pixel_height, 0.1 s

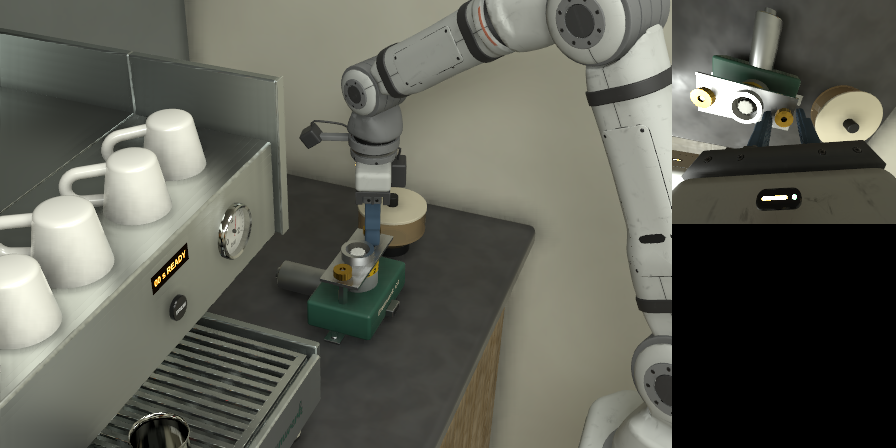R 49 764 1176, 0 100 0, 5 0 100, 34. Base. Camera 864, 0 54 84, 100 0 0

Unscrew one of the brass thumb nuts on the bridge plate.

R372227100500559500500 B500500500
